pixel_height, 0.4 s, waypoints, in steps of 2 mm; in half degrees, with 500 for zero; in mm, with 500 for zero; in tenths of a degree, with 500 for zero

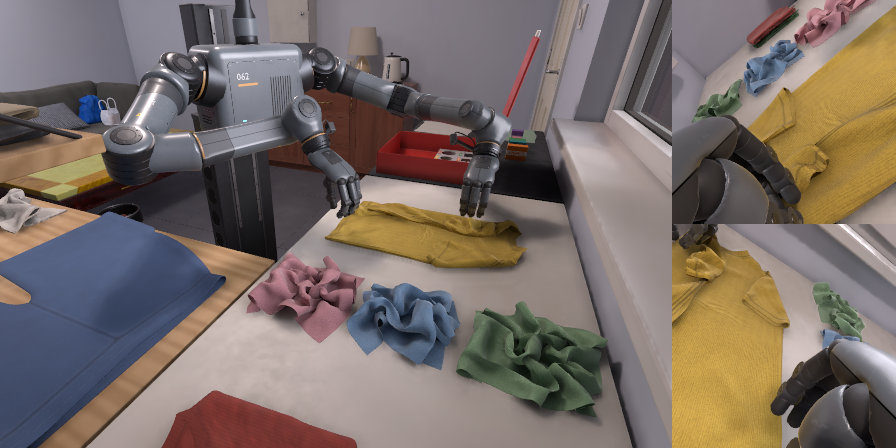R 12 360 769, 0 100 1, 74 0 -68, 29, tips 16 24 123, 26 69 125, 6 69 124, -15 70 121. L 329 397 826, -5 100 -8, 39 9 92, 3, tips 17 -38 123, 24 -57 124, 6 -56 124, -14 -57 121. Base. Camera 1199, 0 47 88, 100 0 0

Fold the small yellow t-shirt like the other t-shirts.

R340205419500500500501t500500500i500500500m500499500r500499500 L465213394500500500501t500501500i500500500m500500500r500500500 B500500500
